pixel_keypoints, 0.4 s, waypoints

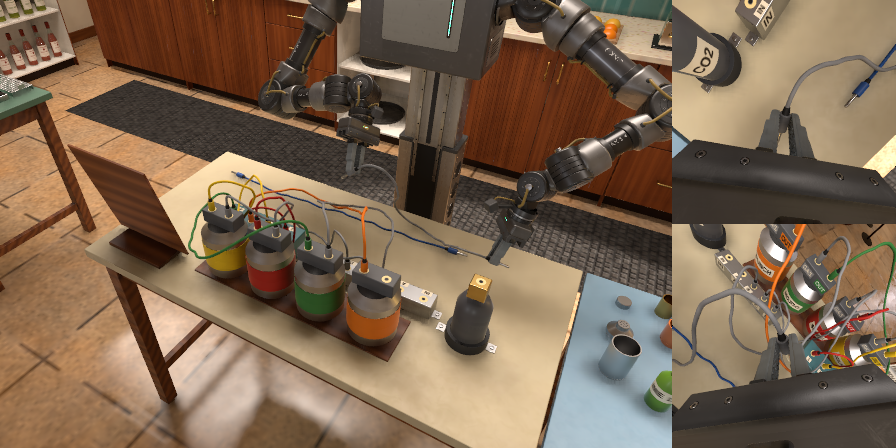R 45 -144 1258, -15 99 -8, -76 -17 -63, 15. L 396 84 1216, -33 82 46, 9 -46 88, 14. Base. Camera 935, 0 -77 -63

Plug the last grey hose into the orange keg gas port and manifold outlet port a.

R552357401551429376543426386 L660498478624548467626555477 B500500500
